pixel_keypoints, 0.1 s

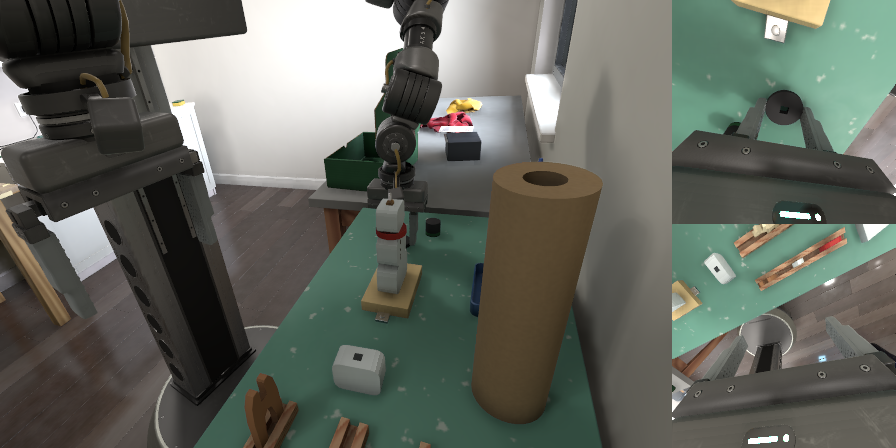R -167 34 333, 10 87 48, -57 44 -69, 110. L 131 28 772, 11 87 47, -92 -9 38, 49. Base. Camera 422, -10 -87 -48

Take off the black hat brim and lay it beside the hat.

R261358499 L559440500541515504581522496 B500500500
